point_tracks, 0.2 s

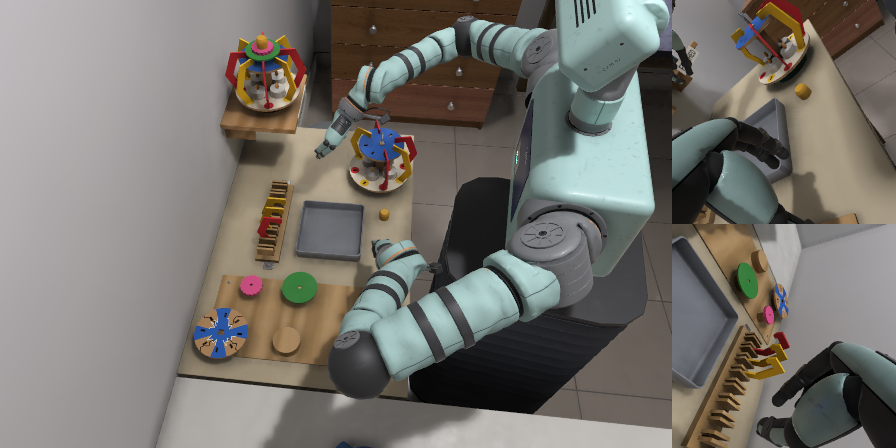R -34 -176 1240, -48 37 80, -44 69 -58, 6, tips 13 26 105, 13 53 106, 5 36 62. L 111 98 1150, 1 58 81, 27 78 -56, 65, tips 13 0 105, 18 -78 106, 4 -78 105. Base. Camera 1082, 0 -58 -81
0: (345.2, 125.0, 1.144)
1: (323.3, 147.5, 1.248)
2: (318.4, 154.0, 1.233)
3: (0.013, 0.026, 0.105)
4: (0.013, 0.053, 0.106)
5: (0.005, 0.036, 0.062)
10: (388.2, 236.6, 1.052)
11: (390.2, 282.4, 1.126)
12: (378.1, 251.1, 1.174)
13: (0.013, 0.000, 0.105)
14: (0.018, -0.078, 0.106)
15: (0.004, -0.078, 0.105)
base: (0.000, 0.000, 0.000)

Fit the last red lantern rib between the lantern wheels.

0: (326.2, 136.7, 1.121)
1: (307.5, 161.4, 1.224)
2: (303.2, 168.7, 1.209)
4: (0.013, 0.053, 0.105)
10: (388.3, 236.7, 1.052)
11: (390.3, 282.5, 1.126)
12: (378.2, 251.1, 1.173)
